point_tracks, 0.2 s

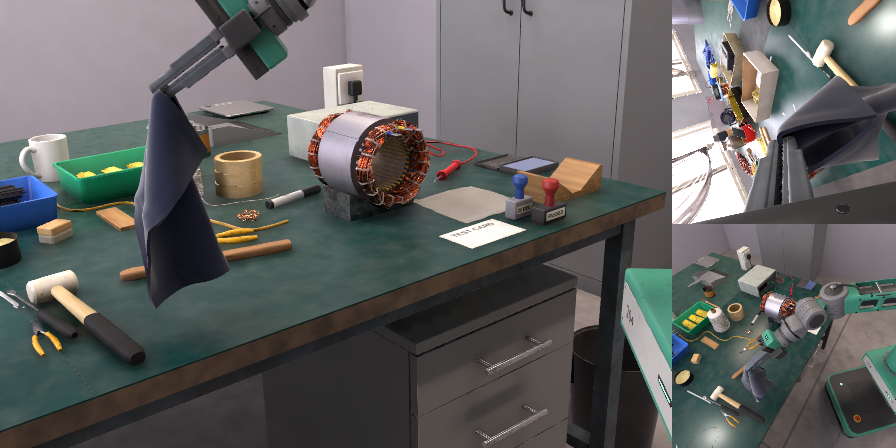R -204 -161 875, -81 57 16, 59 75 29, 3. Camera 1194, -5 -94 -33
0: (242.8, 25.6, 0.856)
1: (156.7, 79.7, 0.872)
2: (169.2, 95.1, 0.878)

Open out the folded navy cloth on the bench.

0: (237.2, 26.7, 0.867)
1: (150.0, 80.7, 0.868)
2: (161.0, 94.5, 0.875)
